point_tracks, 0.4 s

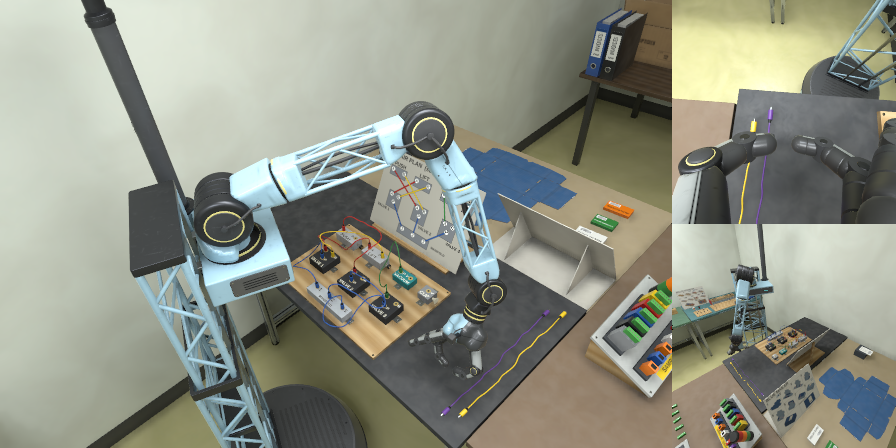R 324 412 1395, -27 89 36, -66 -44 60, 17, tips 0 -21 158, 30 125 157, 0 20 160, -30 124 157. Camera 1393, -11 -75 -66
0: (464.5, 333.7, 1.352)
1: (454.4, 372.2, 1.384)
2: (443.9, 364.1, 1.407)
3: (0.000, -0.021, 0.158)
4: (0.030, 0.125, 0.157)
5: (0.000, 0.020, 0.160)
6: (-0.030, 0.124, 0.157)

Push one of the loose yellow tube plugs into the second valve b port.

0: (485.9, 356.0, 1.376)
1: (468.4, 393.8, 1.394)
2: (457.9, 384.5, 1.414)
5: (0.000, 0.020, 0.161)
